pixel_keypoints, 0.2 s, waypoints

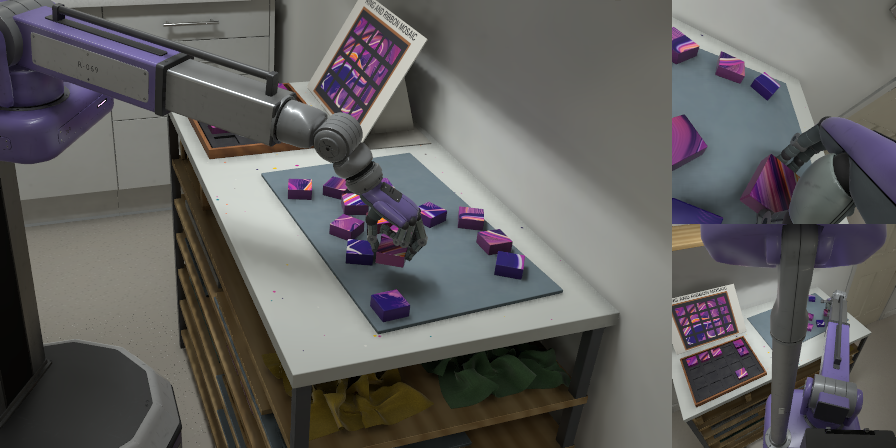R 104 43 1447, -5 87 50, 97 17 -19, 44, tips 15 14 122, 24 74 123, 6 74 123, -8 29 70, -16 30 60. Base. Camera 827, 5 -86 -50

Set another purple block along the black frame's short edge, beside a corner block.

R564444499544529499572536501t502526494i498486497m499486496r500499496l501500499 B500500500
